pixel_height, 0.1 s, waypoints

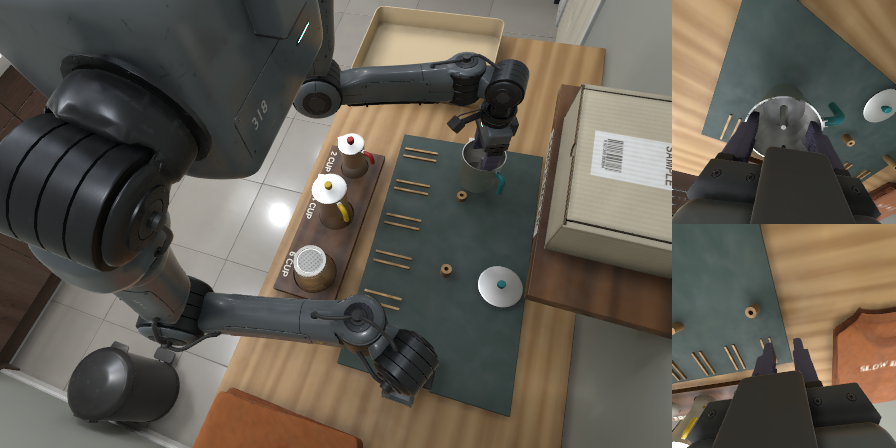R 19 802 82, 0 100 0, -33 0 -94, 27. L 235 822 560, -3 100 -8, 4 -8 -100, 68. Base. Camera 970, -12 89 44, 99 13 0

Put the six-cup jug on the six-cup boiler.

R402377167499501500500 L471162153501489501503 B500500500
